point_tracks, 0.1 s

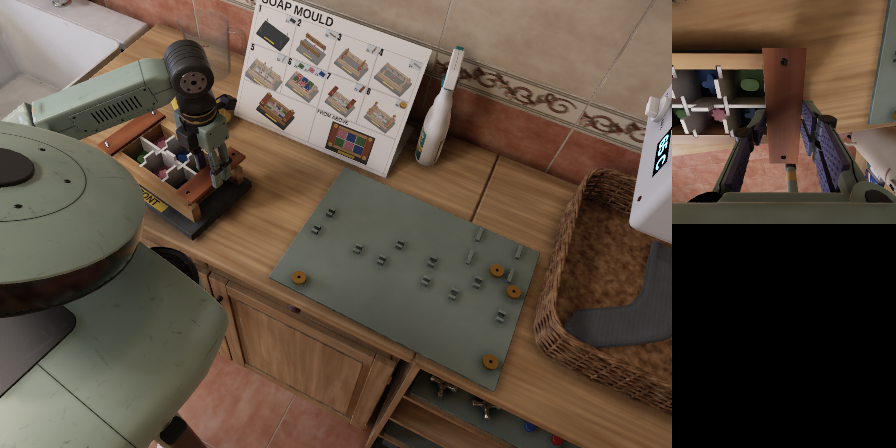R -251 -111 1011, -6 56 82, 81 51 -29, 43. Base. Camera 911, 7 -56 -82
0: (200.5, 124.5, 0.912)
1: (198.6, 160.3, 1.020)
2: (221.7, 175.3, 1.002)
base: (0.000, 0.000, 0.000)

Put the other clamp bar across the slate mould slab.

0: (200.3, 126.1, 0.918)
1: (200.0, 162.8, 1.025)
2: (219.5, 175.3, 1.010)
base: (0.000, 0.000, -0.001)
